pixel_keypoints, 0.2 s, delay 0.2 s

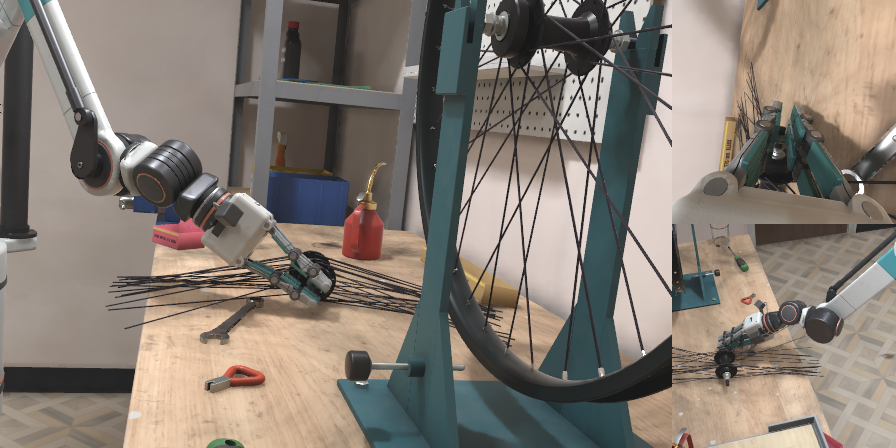R -33 86 975, 79 62 -1, -62 79 6, 14. Camera 275, 10 -98 -15

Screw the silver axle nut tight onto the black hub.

R464460502487586503473590499
